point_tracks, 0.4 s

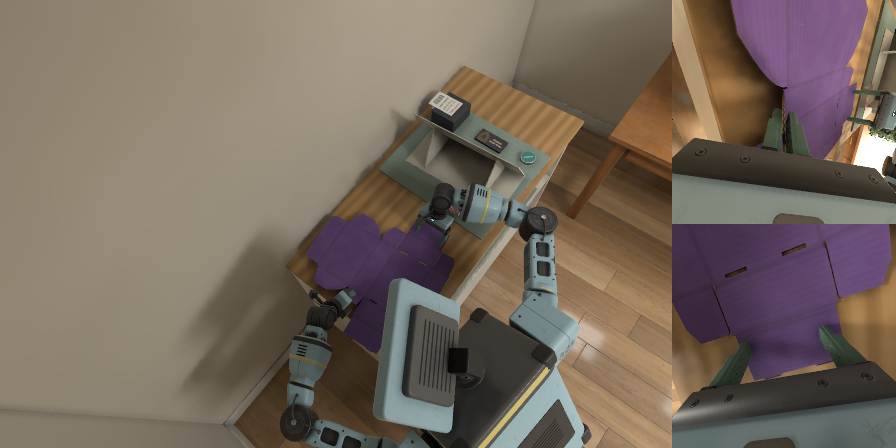R 349 40 1655, -5 64 77, -76 -52 38, 95. L 53 252 1578, 48 -22 85, 56 -67 -49, 8. Base. Camera 1562, -16 -43 -89
0: (436.3, 212.6, 1.562)
1: (442.1, 242.0, 1.633)
2: (416.1, 225.6, 1.676)
10: (333.5, 306.6, 1.476)
11: (352.2, 291.6, 1.571)
12: (347.7, 296.2, 1.584)
base: (0.000, 0.000, 0.000)

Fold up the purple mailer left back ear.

0: (436.6, 214.9, 1.576)
1: (442.5, 244.2, 1.646)
2: (416.7, 227.3, 1.691)
10: (335.4, 317.1, 1.477)
11: (356.6, 299.9, 1.561)
12: (351.7, 299.0, 1.573)
